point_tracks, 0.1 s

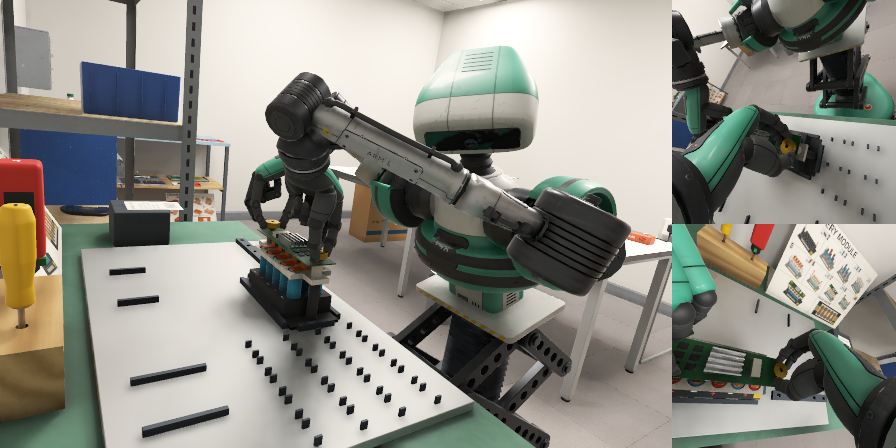R -112 -5 753, -11 97 23, -97 -6 -24, 17, tips 13 30 124, 24 63 125, 6 61 125, -10 41 57, -22 41 51. L -25 37 619, -14 96 25, -27 20 -94, 18, tips 16 -30 124, 23 -64 125, 6 -62 125, -9 -41 57, -21 -41 51. Base. Camera 313, 13 -96 -24
0: (277.3, 151.6, 0.726)
1: (282.2, 220.6, 0.758)
2: (261.0, 219.3, 0.749)
3: (0.013, 0.030, 0.124)
4: (0.024, 0.063, 0.125)
5: (0.006, 0.061, 0.125)
6: (-0.010, 0.041, 0.057)
7: (-0.022, 0.041, 0.051)
10: (328.5, 166.4, 0.589)
11: (313.4, 252.1, 0.601)
12: (321.5, 245.2, 0.636)
13: (0.016, -0.030, 0.124)
14: (0.023, -0.064, 0.125)
15: (0.006, -0.062, 0.125)
16: (-0.009, -0.041, 0.057)
17: (-0.021, -0.041, 0.051)
base: (0.000, 0.000, 0.000)

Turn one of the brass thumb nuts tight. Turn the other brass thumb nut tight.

0: (278.3, 151.0, 0.723)
1: (278.1, 219.9, 0.753)
2: (265.3, 218.6, 0.750)
3: (0.018, 0.043, 0.121)
4: (0.023, 0.057, 0.123)
5: (0.006, 0.058, 0.123)
6: (-0.010, 0.042, 0.057)
7: (-0.021, 0.041, 0.051)
10: (328.1, 165.9, 0.590)
11: (314.3, 250.0, 0.609)
12: (321.1, 246.4, 0.629)
13: (0.016, -0.039, 0.122)
14: (0.022, -0.058, 0.124)
15: (0.006, -0.059, 0.124)
16: (-0.011, -0.042, 0.056)
